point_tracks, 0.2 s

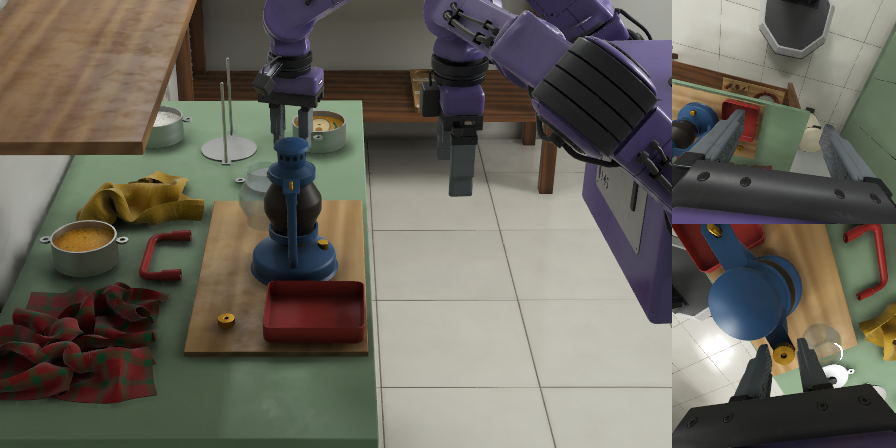R -70 -132 1800, 1 87 49, -97 -12 23, 33. L 151 -72 1435, 0 87 49, 6 49 -87, 94. Base. Camera 972, 0 -87 -49
0: (289.5, 70.6, 1.742)
1: (307.3, 142.5, 1.794)
2: (275.6, 139.0, 1.806)
10: (457.9, 79.4, 1.376)
11: (460.3, 187.4, 1.386)
12: (446.6, 147.8, 1.485)
base: (0.000, 0.000, 0.000)

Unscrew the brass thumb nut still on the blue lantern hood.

0: (289.4, 70.7, 1.742)
1: (297.1, 141.8, 1.797)
2: (285.6, 139.8, 1.804)
10: (458.1, 79.5, 1.376)
11: (460.4, 187.6, 1.385)
12: (446.8, 147.9, 1.485)
